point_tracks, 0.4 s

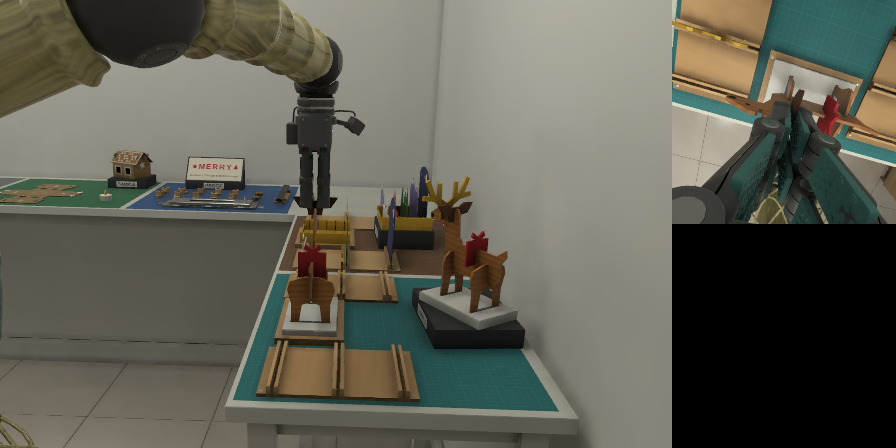R -37 -46 1021, -2 97 25, -1 25 -97, 3. Camera 428, 3 -97 -25
0: (314.7, 127.6, 0.990)
1: (314.3, 195.2, 1.032)
2: (313.7, 198.0, 1.009)

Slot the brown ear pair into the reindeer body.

0: (314.5, 133.8, 0.994)
1: (314.0, 201.1, 1.034)
2: (313.4, 203.6, 1.015)
